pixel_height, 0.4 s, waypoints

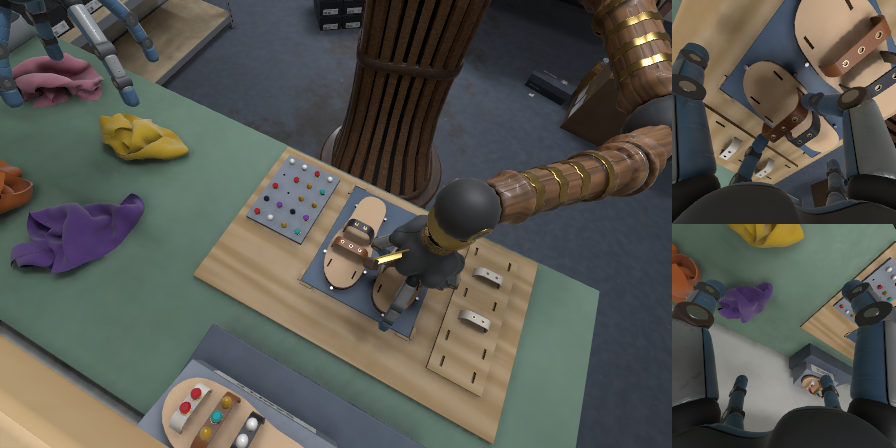R -380 392 442, -3 96 -28, 80 -14 -58, 195, tips 0 -110 179, 109 0 179, 0 109 179, -109 0 179. L 190 644 192, -1 100 0, -89 -1 46, 77, tips 0 47 179, 126 0 171, 0 -49 178, -127 0 171. Camera 743, 5 91 42, 100 -6 0

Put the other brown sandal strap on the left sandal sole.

R088071350500499499500t500500500m500500500 L406271089500500500486t500496498i500500500m500506499r500500500
